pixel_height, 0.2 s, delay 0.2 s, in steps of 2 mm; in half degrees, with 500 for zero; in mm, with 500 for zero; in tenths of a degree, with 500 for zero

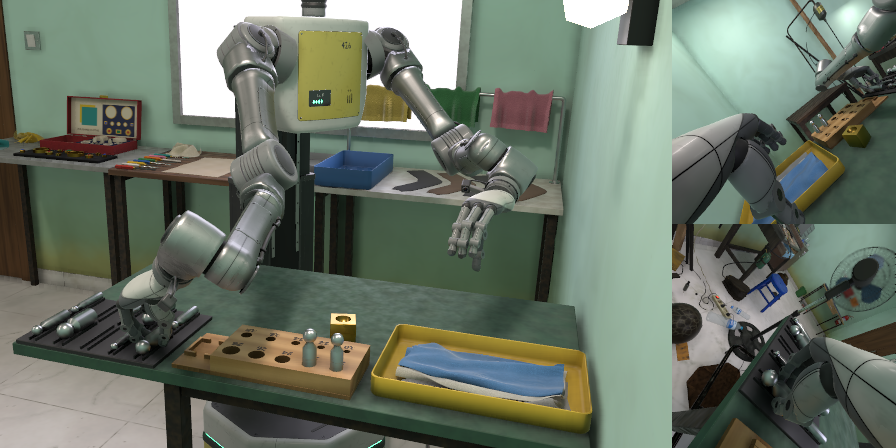R -292 495 1000, 10 94 33, -96 0 29, 17, tips 16 37 133, 25 69 135, 7 71 135, -11 43 68. L 243 375 1110, -25 87 -42, 44 49 75, 93, tips 10 4 133, 25 -106 136, 6 -106 136, -11 -107 132. Base. Camera 1303, 1 28 96, 100 -2 0

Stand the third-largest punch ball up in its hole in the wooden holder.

R154335405500500500485t503531486i497483494m499484493r500501496 L465255464500500500501t500500500m500500500r500500500 B500500500
